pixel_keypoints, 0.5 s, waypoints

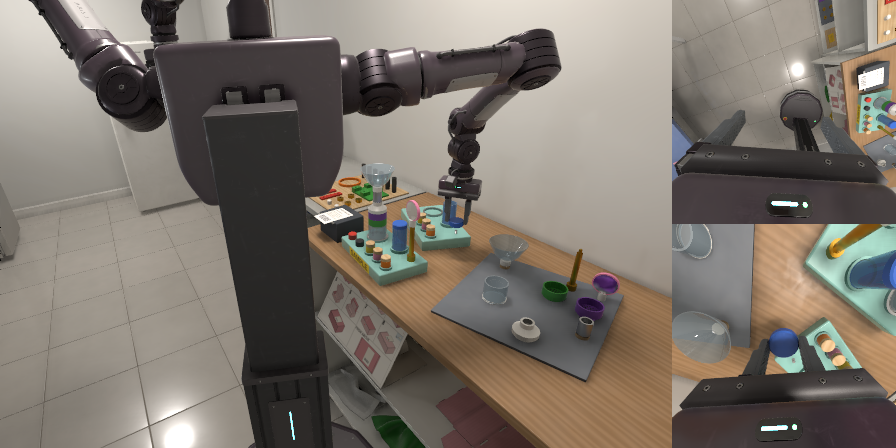R 354 -16 1182, 4 90 44, -88 -18 44, 42. L -444 -359 1124, 5 90 44, 99 -9 9, 110. Base. Camera 662, -5 -90 -44

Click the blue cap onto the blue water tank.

R618403584622459584606456579 L331237500365304500317309500 B500500500
